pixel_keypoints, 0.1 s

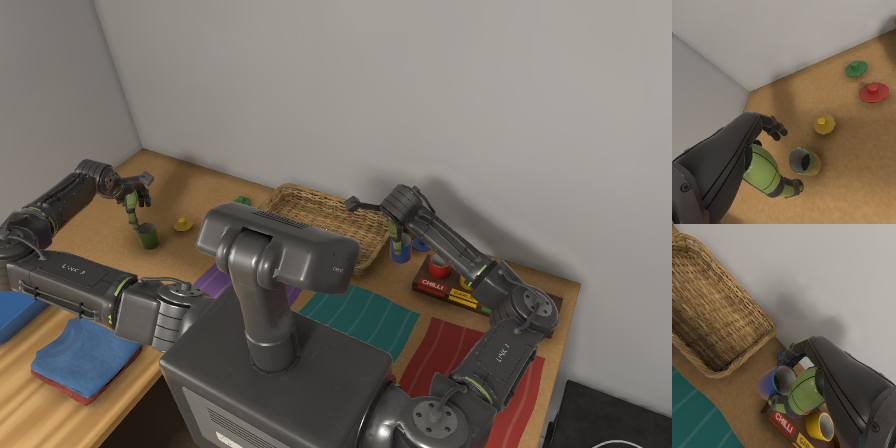R 146 39 1223, 6 74 67, 24 -66 71, 42, tips 15 17 125, 24 72 125, 7 74 125, -10 43 56, -22 42 51. L -498 -27 1363, 4 75 66, 2 66 -75, 72, tips 15 -3 124, 24 -90 126, 6 -90 125, -10 -40 66, -21 -39 60. Base. Camera 971, -5 -75 -66

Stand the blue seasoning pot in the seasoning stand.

R578460483574532488578511480t501524495i499488498m500488497r500500500l500500500 L290426500300503498309465502t500500500i500500500r500500500l500500500 B500500500
